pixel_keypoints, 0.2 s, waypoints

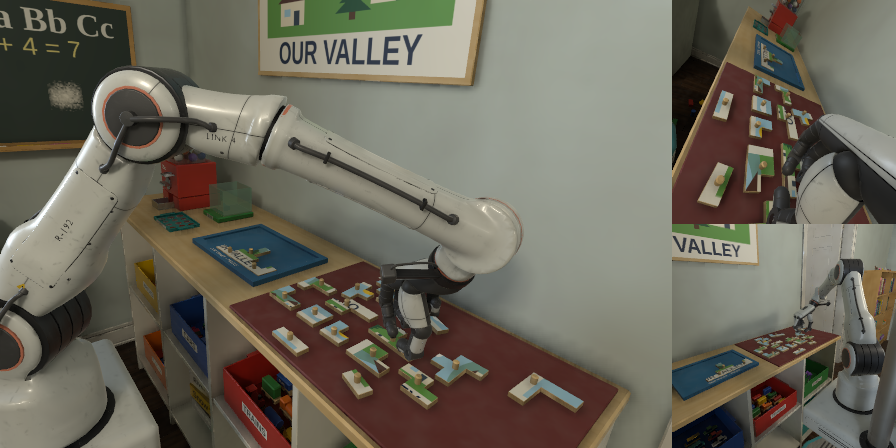R 108 207 698, -6 94 34, -26 -35 90, 7, tips 24 46 154, 25 88 157, 9 61 105, -14 57 94, -31 56 84. Base. Camera 479, 5 -94 -33

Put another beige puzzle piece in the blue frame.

R594621450586724452581710448t500501500i500499500m500500500r500500500l500501499 B500500500
